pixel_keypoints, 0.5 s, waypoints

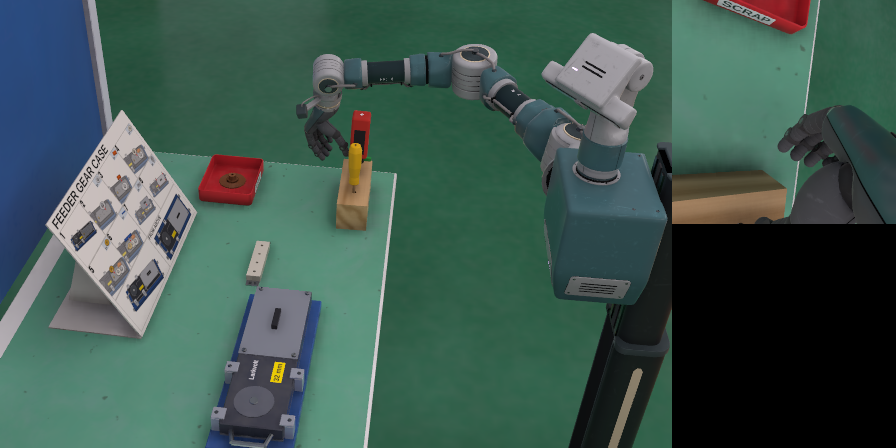R -6 -170 2097, 46 77 43, -68 0 74, 63, tips 14 7 124, 21 85 126, 4 86 126, -12 86 122, -27 87 109. Base. Camera 1236, 3 -80 -60

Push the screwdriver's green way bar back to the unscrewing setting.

R470319495504379497482382495t502504501i500500500m500500500r500500500l500500500 B500500499
